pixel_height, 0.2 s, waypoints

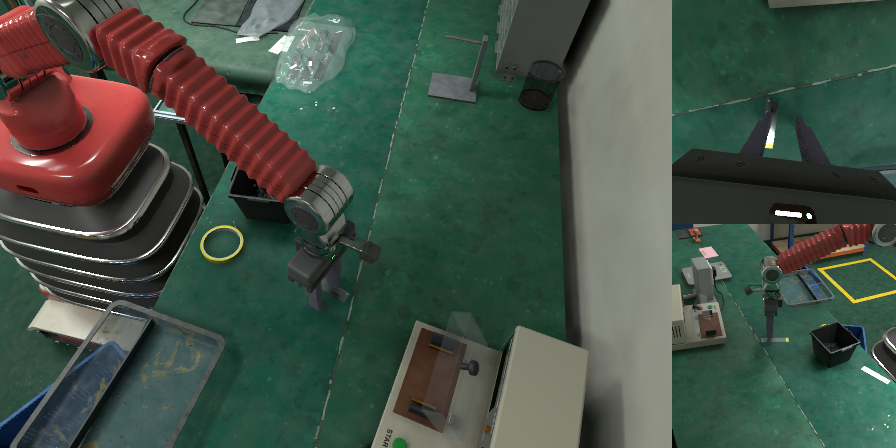R -23 798 425, 1 100 0, -57 0 -82, 44. Camera 827, 0 81 59, 100 0 0

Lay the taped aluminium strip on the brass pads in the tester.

R323284027500501500500
